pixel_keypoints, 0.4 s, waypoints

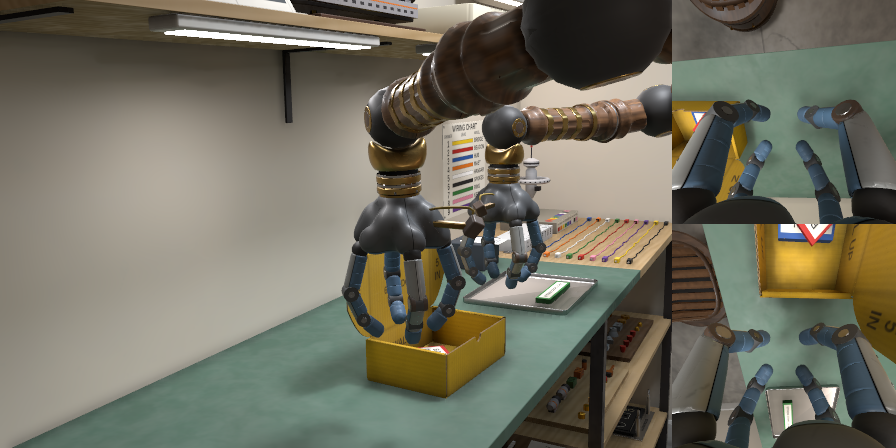R 321 98 1396, 3 99 17, -17 -16 97, 61, tips 0 -41 178, 42 0 178, 0 40 178, -38 0 178. L 97 135 1007, 6 98 21, 14 20 -97, 60, tips 0 40 179, 40 0 179, 0 -40 179, -40 0 179. Base. Camera 472, -3 -99 -17

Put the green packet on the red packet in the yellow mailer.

R681467591689556591672544589t500499500i501500500m500502501r496500500 L564517501575656503562629499t500500500i500499500m500500500r500500500 B500500500
